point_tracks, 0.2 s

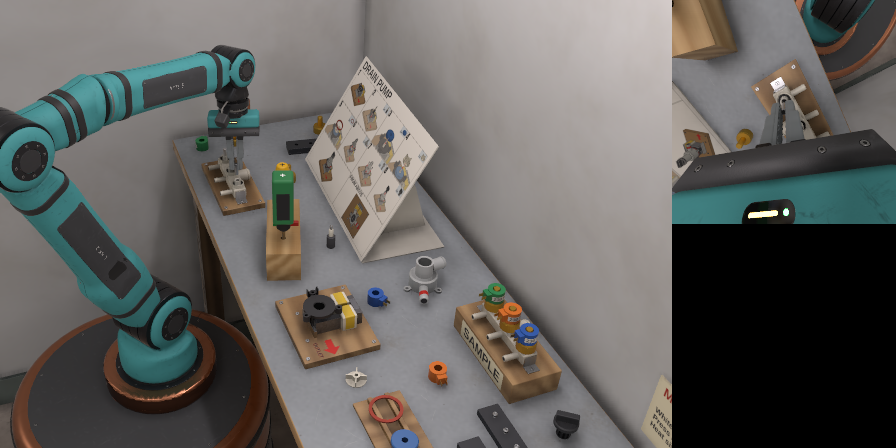R -225 -136 1853, -1 89 45, -100 2 -6, 6. Camera 1112, 2 -80 -60
0: (232.5, 112.2, 1.798)
1: (241.1, 162.7, 1.854)
2: (229.3, 162.9, 1.852)

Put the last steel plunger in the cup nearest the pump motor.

0: (232.9, 115.2, 1.803)
1: (240.0, 165.5, 1.858)
2: (231.1, 165.7, 1.857)
